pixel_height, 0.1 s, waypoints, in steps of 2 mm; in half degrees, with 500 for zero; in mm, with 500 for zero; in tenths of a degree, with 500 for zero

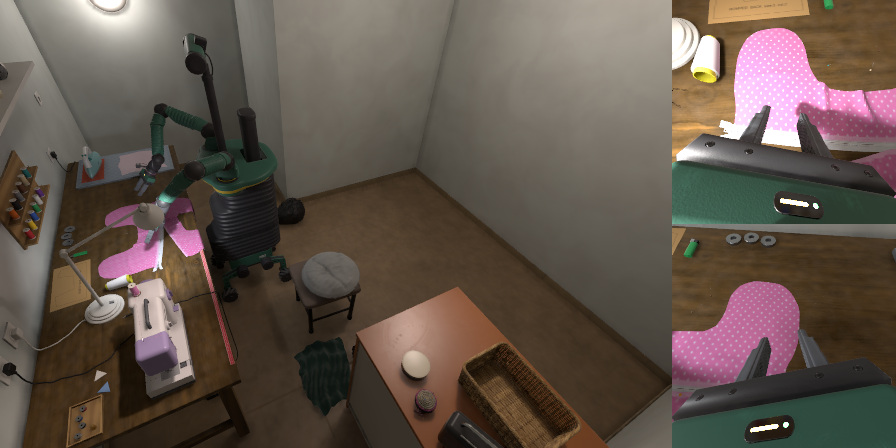R -1219 1315 1721, -59 74 -32, -63 -18 76, 45. L -985 1321 1308, -49 84 -24, -22 15 96, 45. Base. Camera 2211, 3 67 74, 100 -4 0

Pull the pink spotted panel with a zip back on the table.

R133196446479508508500 L137241446495475524500 B501500500
